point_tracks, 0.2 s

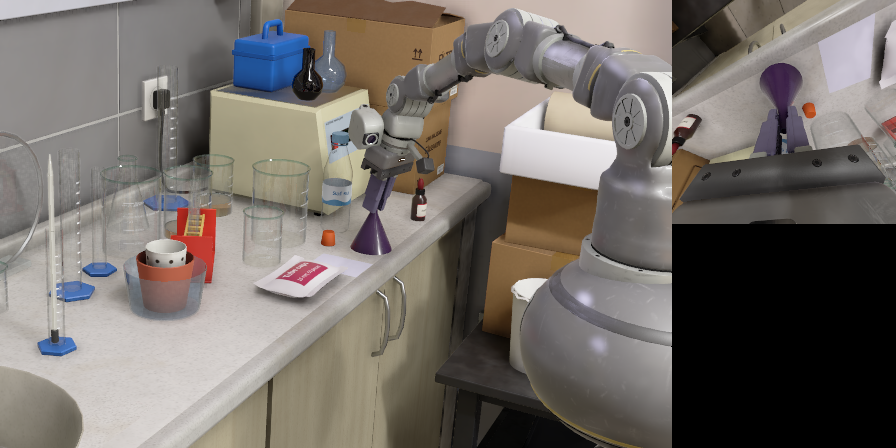R 72 -39 1977, -27 84 48, -65 21 -73, 14. Camera 695, 6 -94 -33
0: (392.4, 146.4, 1.920)
1: (379.0, 200.4, 1.989)
2: (367.9, 203.9, 1.965)

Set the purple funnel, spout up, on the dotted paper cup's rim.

0: (392.5, 144.1, 1.918)
1: (378.8, 198.3, 1.987)
2: (368.4, 201.6, 1.964)
